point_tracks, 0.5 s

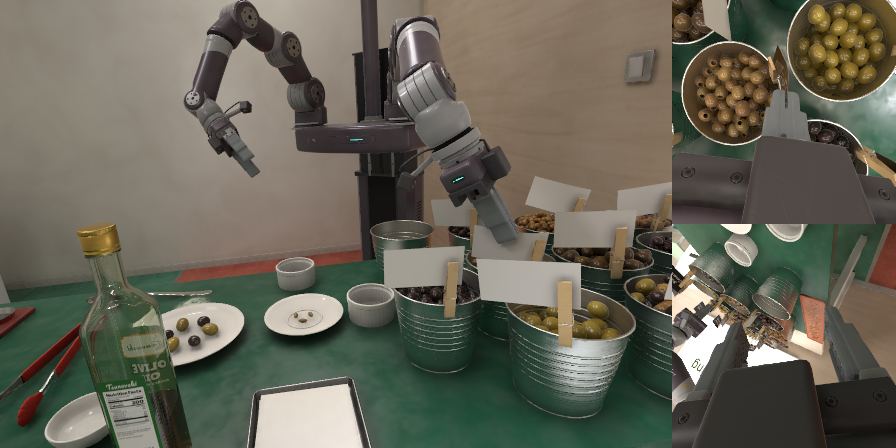R -214 -150 915, 64 73 -22, -3 31 95, 72. L 242 11 525, 53 84 12, -53 44 -73, 0. Camera 376, -7 -95 -29
0: (221.5, 130.3, 0.942)
1: (245.4, 153.8, 0.871)
2: (252.6, 171.1, 0.959)
10: (462.6, 158.6, 0.511)
11: (502.5, 233.8, 0.517)
12: (505.2, 227.4, 0.532)

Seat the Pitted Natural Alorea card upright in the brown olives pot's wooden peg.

0: (221.5, 130.3, 0.942)
1: (245.4, 153.8, 0.871)
2: (252.5, 171.1, 0.959)
10: (462.8, 157.5, 0.510)
11: (502.8, 232.9, 0.517)
12: (505.5, 226.4, 0.532)
